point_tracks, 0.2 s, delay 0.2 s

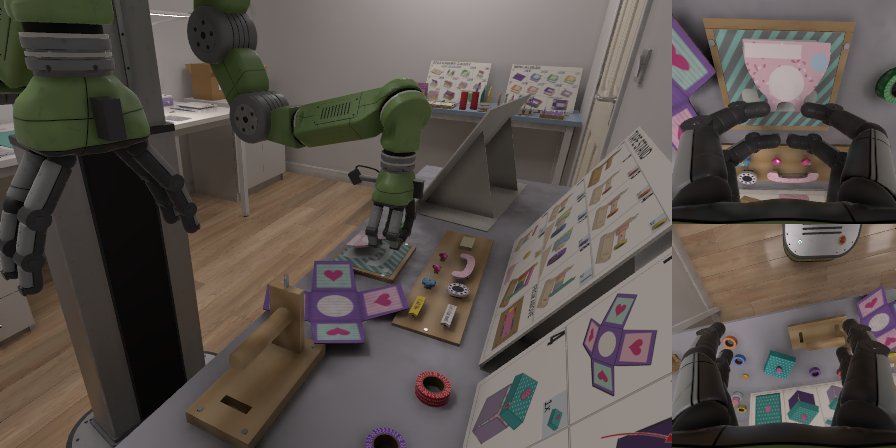R -213 15 386, -3 91 41, 60 -32 73, 126, tips 18 -74 147, 18 74 147, -18 74 147, -18 -74 147. L 104 39 772, -2 91 41, 45 -36 82, 30, tips 18 24 132, 18 -22 132, -18 -11 127, -18 11 127. Base. Camera 1186, 3 -91 -41
0: (81.8, 109.4, 0.336)
1: (20.8, 269.9, 0.332)
2: (178.7, 215.8, 0.440)
3: (0.018, -0.074, 0.147)
4: (0.018, 0.074, 0.147)
5: (-0.018, 0.074, 0.147)
6: (-0.018, -0.074, 0.147)
10: (394.9, 183.4, 0.722)
11: (394.1, 238.4, 0.792)
12: (385.2, 248.9, 0.752)
13: (0.018, 0.024, 0.132)
14: (0.018, -0.022, 0.132)
15: (-0.018, -0.011, 0.127)
16: (-0.018, 0.011, 0.127)
base: (0.000, 0.000, 0.000)

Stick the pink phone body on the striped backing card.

0: (82.4, 109.5, 0.337)
1: (21.5, 270.1, 0.332)
2: (179.3, 216.0, 0.440)
10: (390.6, 187.6, 0.724)
11: (388.4, 243.7, 0.788)
12: (382.1, 251.1, 0.760)
13: (0.018, 0.017, 0.128)
14: (0.018, -0.010, 0.126)
15: (-0.018, -0.010, 0.127)
16: (-0.018, 0.010, 0.126)
